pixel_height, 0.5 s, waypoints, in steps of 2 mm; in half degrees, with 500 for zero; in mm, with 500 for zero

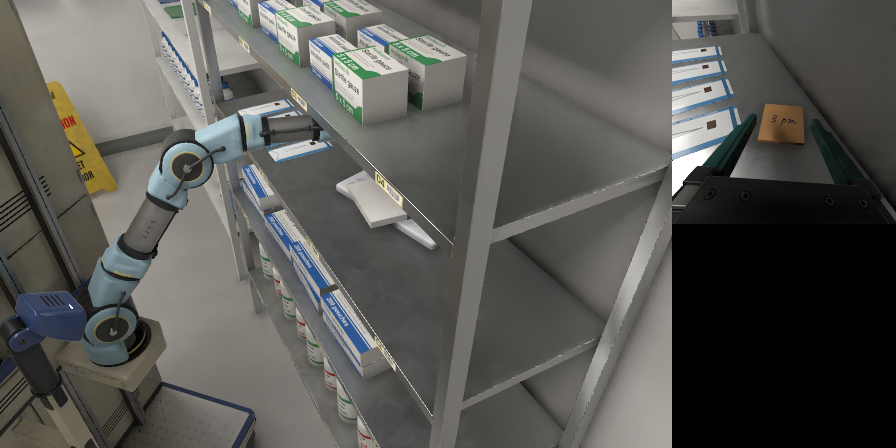R 30 668 1235, 3 55 84, 100 1 -4, 80. Camera 1664, -3 62 79, 100 4 0

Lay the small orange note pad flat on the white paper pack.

R358135487500502500500
